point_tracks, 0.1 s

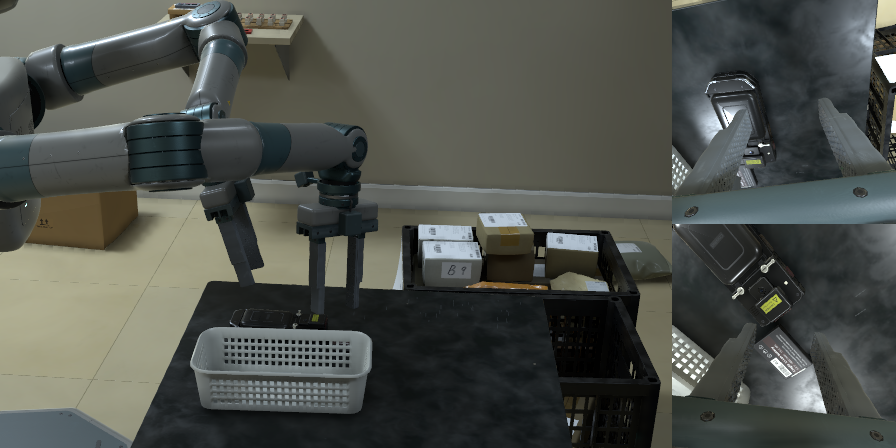R -2 129 1659, -3 98 22, 82 -10 56, 57. L -146 79 1734, 28 92 28, 13 -32 94, 70. Camera 840, 1 -92 -40
0: (336.5, 230.3, 1.632)
1: (314.4, 305.1, 1.637)
2: (353.3, 298.5, 1.680)
10: (228.2, 204.3, 1.701)
11: (255.1, 259.7, 1.777)
12: (244.3, 278.9, 1.692)

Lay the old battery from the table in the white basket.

0: (343.7, 237.3, 1.604)
1: (329.1, 315.2, 1.609)
2: (354.8, 300.4, 1.671)
10: (225.6, 182.8, 1.760)
11: (252.3, 237.1, 1.849)
12: (236.8, 258.3, 1.725)
